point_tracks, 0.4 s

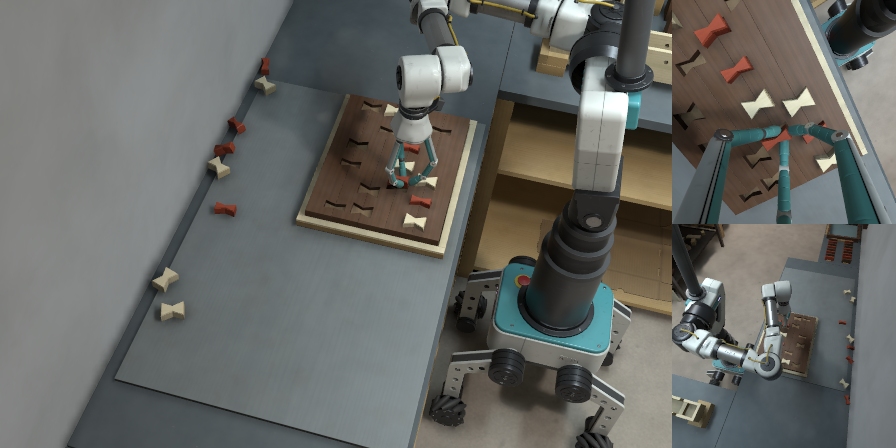R 149 -96 1863, -2 63 78, 25 75 -61, 12, tips 0 -12 199, 11 7 199, -11 6 199. Base. Camera 2259, 2 -63 -78
0: (408.8, 139.1, 1.770)
1: (401.8, 173.2, 1.873)
2: (406.2, 183.8, 1.854)
3: (0.000, -0.012, 0.199)
4: (0.011, 0.007, 0.199)
5: (-0.011, 0.006, 0.199)
base: (0.000, 0.000, 0.000)

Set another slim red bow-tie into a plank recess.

0: (408.9, 141.0, 1.775)
1: (402.2, 176.8, 1.874)
2: (405.0, 183.5, 1.862)
3: (0.000, -0.003, 0.196)
4: (-0.001, 0.000, 0.194)
5: (0.002, -0.004, 0.193)
